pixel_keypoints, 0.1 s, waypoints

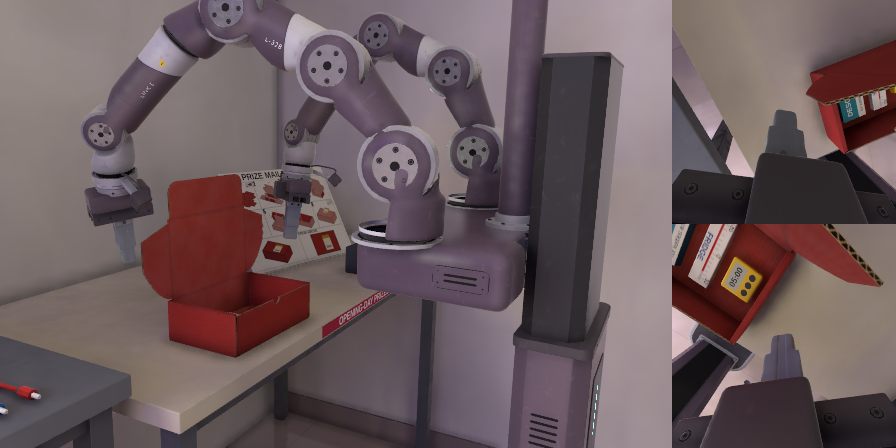R -103 21 1328, -12 99 9, -31 -12 94, 0. L -358 50 1013, -2 89 45, 85 -22 48, 0. Base. Camera 435, 2 -98 -18

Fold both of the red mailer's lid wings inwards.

R454415548442490541443490546 L283441520299532521287536521 B499501500
